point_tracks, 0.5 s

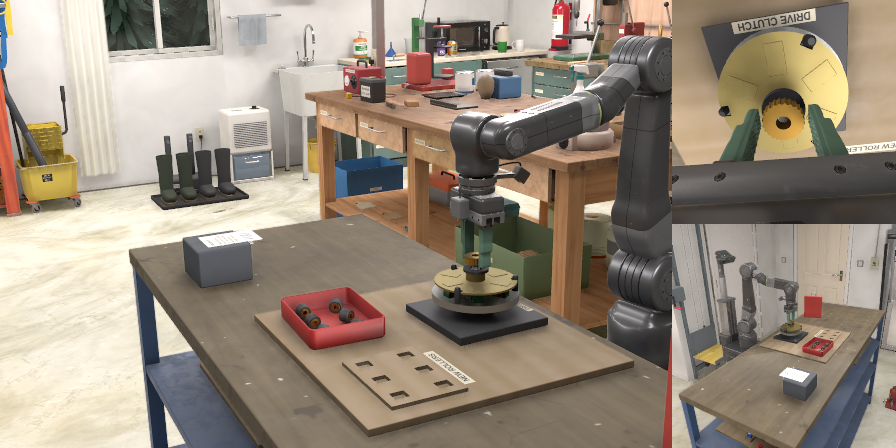R 254 59 1558, 4 96 27, 37 24 -90, 47. Base. Camera 1705, -3 -96 -27
0: (475.8, 191.1, 1.525)
1: (465.8, 250.5, 1.588)
2: (485.0, 260.5, 1.528)
base: (0.000, 0.000, 0.000)

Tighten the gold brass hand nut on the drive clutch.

0: (475.8, 191.2, 1.527)
1: (471.4, 253.6, 1.570)
2: (479.0, 257.6, 1.546)
